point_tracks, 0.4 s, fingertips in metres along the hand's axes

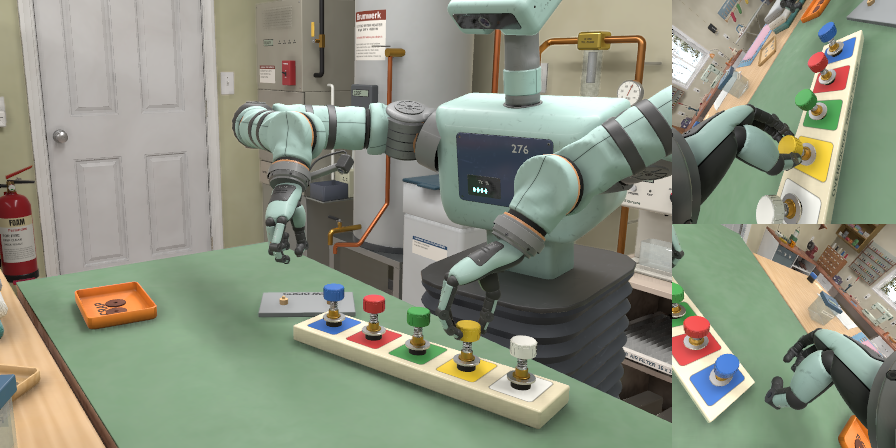R -63 54 982, 16 97 16, -43 21 -88, 15, tips 14 20 91, 14 59 92, 5 37 62. L 166 129 839, 1 97 24, 97 -7 22, 20, tips 13 -24 104, 21 -56 105, 6 -57 105. Base. Camera 1263, 0 -97 -23
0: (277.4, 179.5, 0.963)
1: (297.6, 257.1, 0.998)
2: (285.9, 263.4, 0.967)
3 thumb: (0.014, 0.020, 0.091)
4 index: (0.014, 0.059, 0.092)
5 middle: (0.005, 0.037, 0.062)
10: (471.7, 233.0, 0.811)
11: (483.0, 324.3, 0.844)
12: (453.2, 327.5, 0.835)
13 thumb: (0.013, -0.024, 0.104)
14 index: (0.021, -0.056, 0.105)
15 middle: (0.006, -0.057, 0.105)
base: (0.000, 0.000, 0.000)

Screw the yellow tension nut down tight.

0: (277.4, 179.4, 0.964)
1: (297.7, 256.9, 0.998)
2: (285.9, 263.3, 0.967)
3 thumb: (0.014, 0.019, 0.091)
4 index: (0.014, 0.058, 0.092)
5 middle: (0.006, 0.037, 0.061)
10: (472.2, 234.0, 0.811)
11: (478.6, 328.7, 0.833)
12: (458.2, 325.7, 0.843)
13 thumb: (0.015, -0.049, 0.094)
14 index: (0.018, -0.042, 0.101)
15 middle: (0.005, -0.043, 0.100)
